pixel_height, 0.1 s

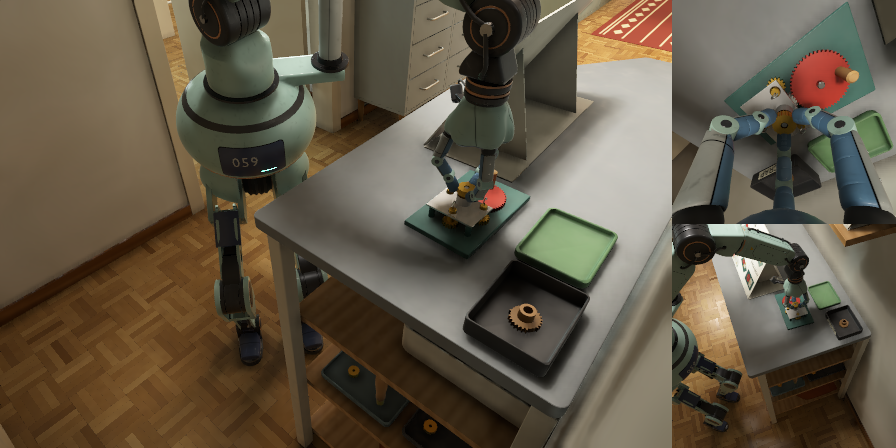R 198 439 598, 0 100 0, 94 0 -33, 22, tips 0 -18 146, 17 10 146, -16 10 146. Base. Camera 510, -1 65 76, 100 1 0

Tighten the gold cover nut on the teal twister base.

R466185071501560501485t500512495i485492492m514490492 B500500500
